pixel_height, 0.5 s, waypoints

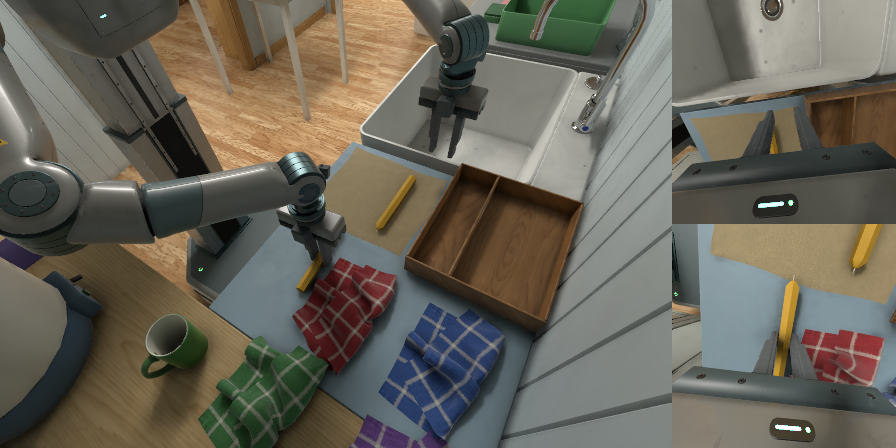R -104 657 387, 0 100 0, 87 0 -48, 23. L 199 581 630, 0 100 0, 83 0 -55, 36. Base. Camera 669, -9 81 59, 99 11 0

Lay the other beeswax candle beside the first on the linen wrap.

R323248028500501500494 L441148088 B500500500
